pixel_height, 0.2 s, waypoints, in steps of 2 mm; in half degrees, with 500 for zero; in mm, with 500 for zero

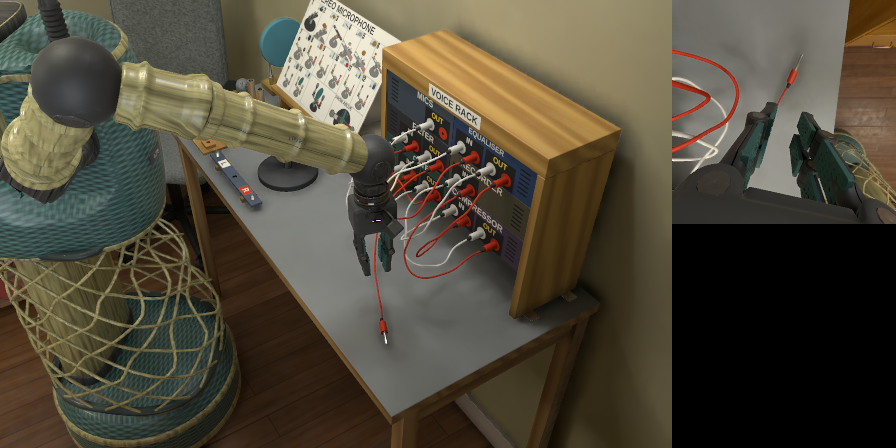R 51 882 937, 4 100 -1, -97 4 -23, 27. Camera 1827, -2 65 76, 100 3 0

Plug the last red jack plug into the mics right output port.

R378285448502513500500
